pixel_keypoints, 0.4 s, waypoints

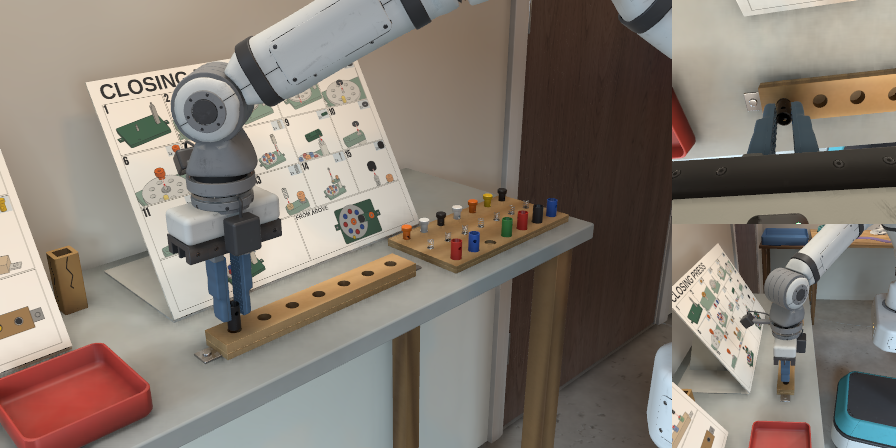R -113 88 802, 3 93 38, 78 -26 58, 14. Camera 424, -3 -93 -38

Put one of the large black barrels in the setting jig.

R388483506390639511404630501
